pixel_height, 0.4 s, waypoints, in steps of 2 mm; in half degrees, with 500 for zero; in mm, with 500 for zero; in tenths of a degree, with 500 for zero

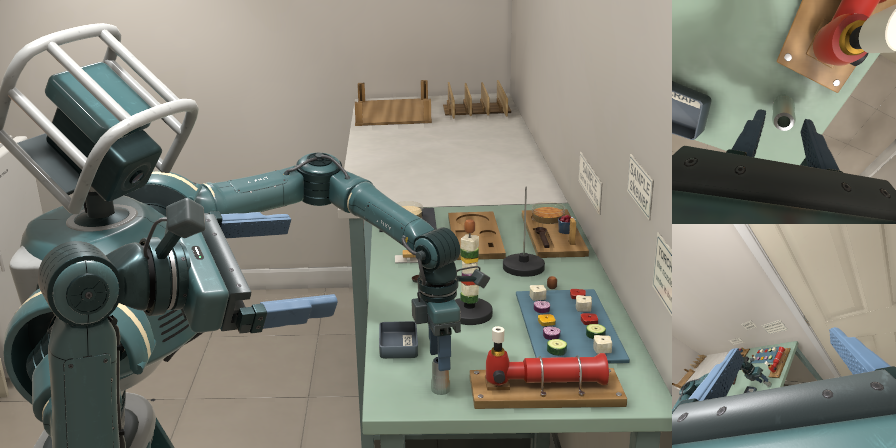R -56 347 751, 88 17 45, 37 34 -86, 110. L 140 802 1314, 1 100 -1, 16 -1 -99, 46. Base. Camera 1754, -2 38 93, 100 6 0

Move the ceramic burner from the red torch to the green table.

R298263703 L461330502490522459492 B500500500
